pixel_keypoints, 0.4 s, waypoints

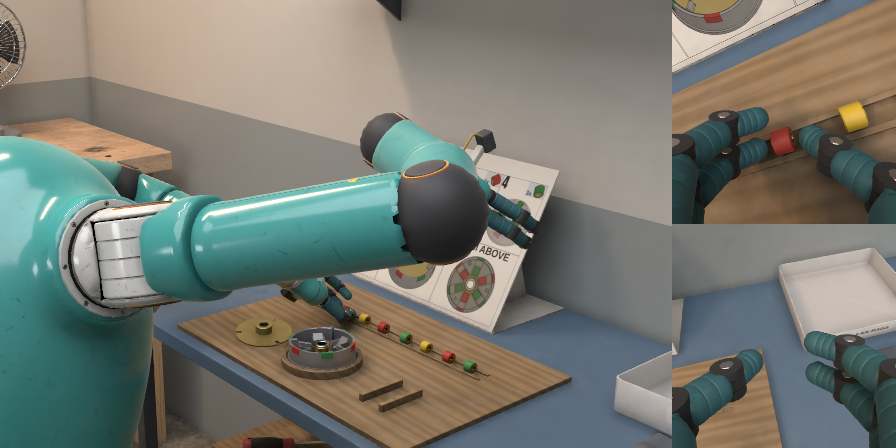R 235 6 1323, 73 44 52, 46 25 -85, 27, tips 0 -23 146, 12 21 146, -12 22 146. L 15 142 1746, 58 41 70, 39 62 -68, 20, tips 0 19 145, 12 -18 147, -12 -18 147. Base. Camera 674, 0 -96 -29

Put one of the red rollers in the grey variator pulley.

R616443500666500499686511502t500501500i500500500m500500500 L467582501510628504504614498t500492500i500509500m500509500 B500500500
